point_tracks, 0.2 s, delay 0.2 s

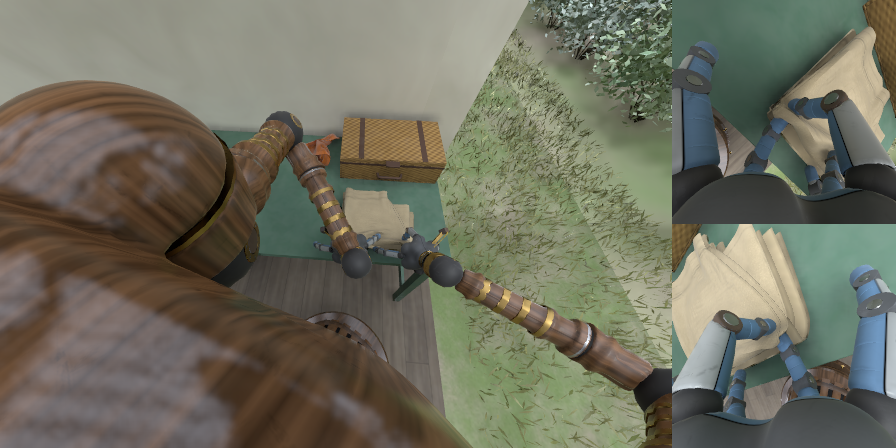R 270 86 872, -7 -14 99, 9 99 15, 3, tips 0 -29 177, 116 0 177, 0 -6 175, -116 0 177. L 37 66 879, -6 -14 99, -11 -98 -15, 5, tips 0 21 175, 116 0 177, 0 -3 172, -129 3 171. Base. Head 37 60. Camera 1642, 0 -50 -87
0: (417.7, 253.6, 0.754)
1: (404.1, 242.2, 0.871)
2: (404.4, 248.0, 0.874)
3: (0.000, -0.029, 0.177)
4: (0.116, 0.000, 0.177)
5: (0.000, -0.006, 0.175)
6: (-0.116, 0.000, 0.177)
10: (348.1, 247.3, 0.760)
11: (344.1, 236.6, 0.877)
12: (344.7, 242.8, 0.881)
13: (0.000, 0.021, 0.175)
14: (0.116, 0.000, 0.177)
15: (0.000, -0.003, 0.172)
16: (-0.129, 0.003, 0.171)
base: (0.000, 0.000, 0.000)
head: (0.648, 1.049)

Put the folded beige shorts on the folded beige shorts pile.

0: (418.2, 252.6, 0.754)
1: (404.7, 241.9, 0.871)
2: (404.9, 246.9, 0.874)
3: (0.000, -0.015, 0.170)
4: (0.121, 0.000, 0.175)
5: (0.000, -0.019, 0.164)
6: (-0.121, 0.000, 0.175)
10: (348.1, 246.8, 0.762)
11: (343.9, 237.0, 0.879)
12: (344.3, 242.0, 0.882)
13: (0.000, 0.011, 0.169)
14: (0.121, 0.000, 0.174)
15: (0.000, 0.007, 0.164)
16: (-0.132, 0.000, 0.169)
base: (0.000, 0.000, -0.001)
